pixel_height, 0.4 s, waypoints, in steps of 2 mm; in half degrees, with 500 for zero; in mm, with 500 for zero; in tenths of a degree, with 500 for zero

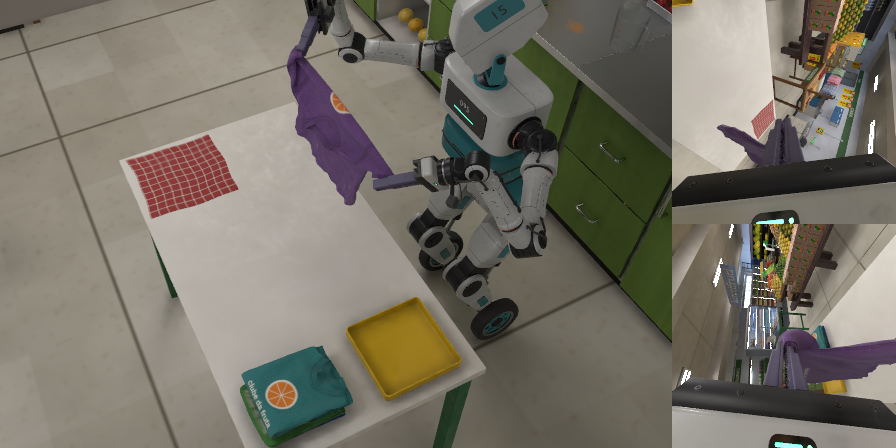R -101 1193 1617, -30 22 -93, 13 97 19, 5. L 102 1328 1232, -89 42 17, -45 -81 -37, 4. Base. Camera 2557, 0 77 64, 100 1 0

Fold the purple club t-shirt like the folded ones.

R296052671505511497497 L378174641482495512496 B500500500
